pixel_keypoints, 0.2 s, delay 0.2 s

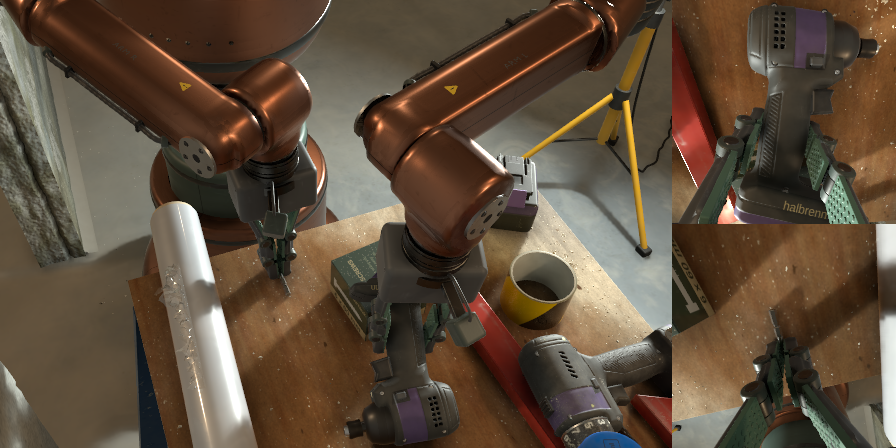R -78 51 903, -2 66 75, -93 26 -26, 3. L 78 127 772, -8 59 80, -100 -2 -8, 42. Camera 731, 2 -66 -75

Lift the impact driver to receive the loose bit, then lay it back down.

R436453488446545489433550490 L587571485544655487591655487
